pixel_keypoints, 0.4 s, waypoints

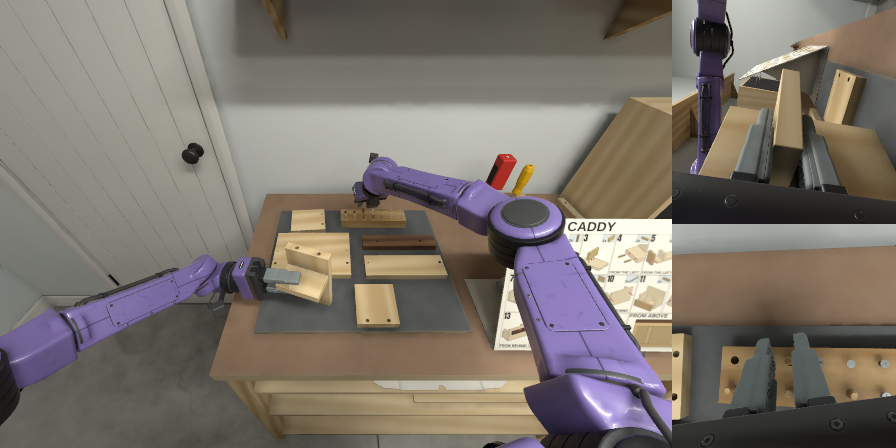R 90 -74 864, -10 22 97, 98 -12 13, 19. L -89 127 579, 100 6 -8, 1 73 69, 22. Base. Head -15 43. Camera 618, 0 -73 -68

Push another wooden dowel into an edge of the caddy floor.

R534455523 L405579502459589488458581514
